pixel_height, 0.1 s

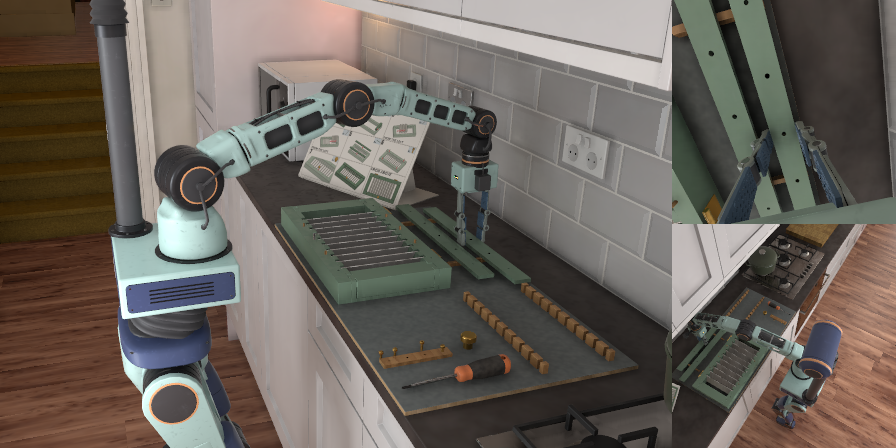R 336 670 1650, 3 100 1, 95 -3 32, 39. Base. Camera 712, 0 36 93, 100 -1 0

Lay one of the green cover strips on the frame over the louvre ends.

R471231048500500500462 B500500500
